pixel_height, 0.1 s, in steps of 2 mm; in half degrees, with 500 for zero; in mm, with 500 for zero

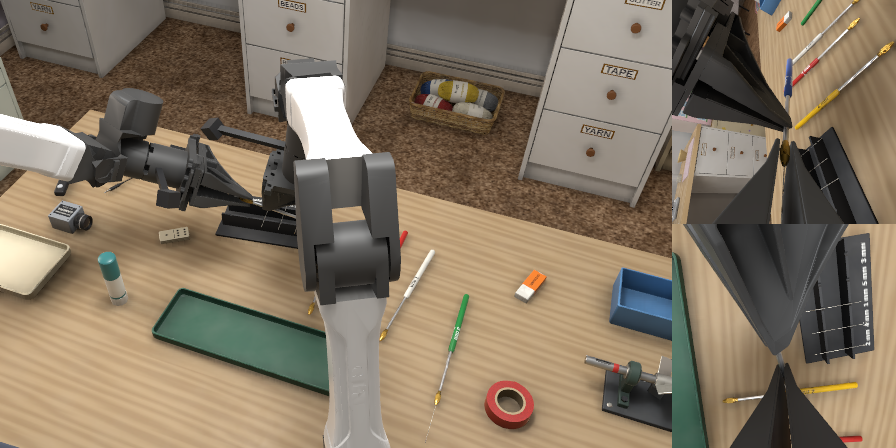R -84 712 739, -11 98 14, 16 -12 98, 3. L -120 708 743, 92 38 8, -34 89 -29, 8. Camera 1642, 2 71 70, 100 -2 0

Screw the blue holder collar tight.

R267203465500500500497 L242198467493498501492
